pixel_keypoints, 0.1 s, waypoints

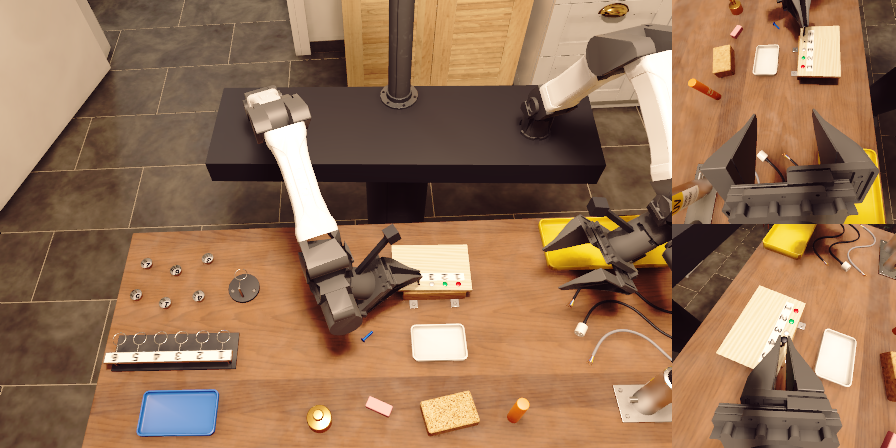R 147 94 1033, 79 14 59, 28 78 -56, 9. L 380 72 955, -64 52 56, -13 -80 59, 75. Camera 1008, -7 -55 -83

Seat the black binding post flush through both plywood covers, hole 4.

R530567502576569500580583505 L783509500709530499728596502
